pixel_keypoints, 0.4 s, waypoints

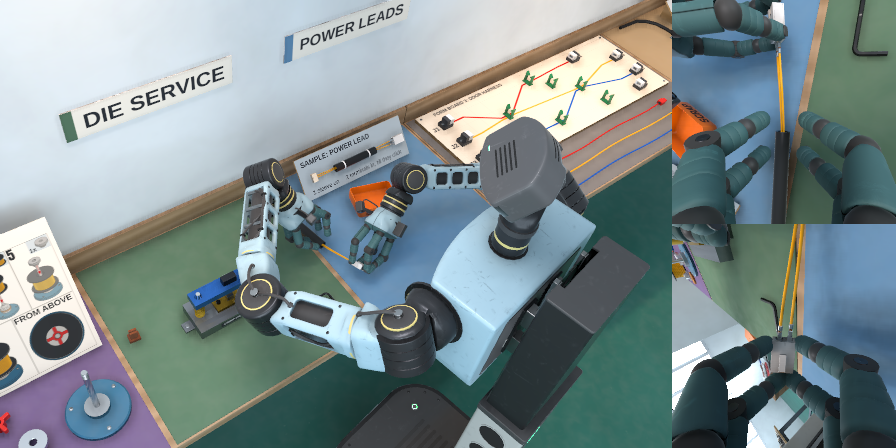R 60 90 1534, -47 88 1, 49 26 83, 16, tips 19 -16 130, 19 16 131, -19 7 130, -19 -4 130. L -46 27 1563, 47 57 67, -65 74 -17, 24, tips 19 20 131, 19 -20 131, -19 -20 131, -19 20 131. Base. Camera 1284, 9 -64 -76

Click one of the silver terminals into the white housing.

R550486498524554502528557494t500510497i500484494m500486493r500513493 L454505507492548493499527488t500499500i500500500m500501500r500500500 B500500500
